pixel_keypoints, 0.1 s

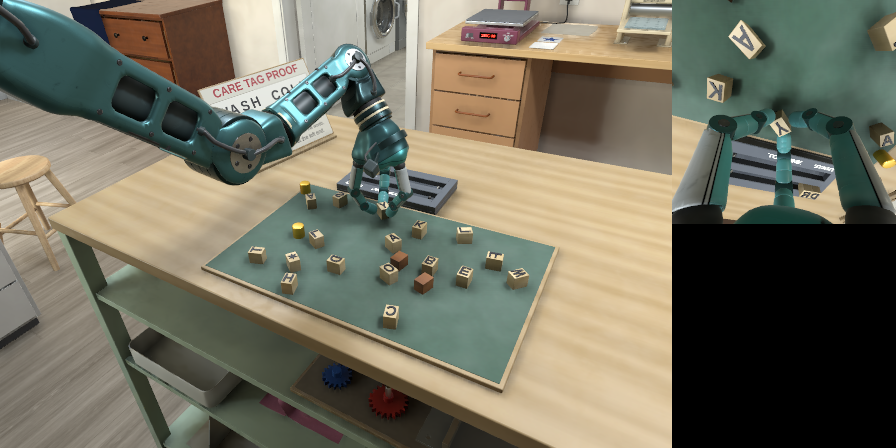R 81 -34 868, 6 83 55, -73 -34 59, 22, tips 0 -21 152, 14 8 150, -19 11 152. Base. Camera 494, -6 -83 -55

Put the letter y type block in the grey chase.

R543365489550462495538455484t500503499i500500500m504498498
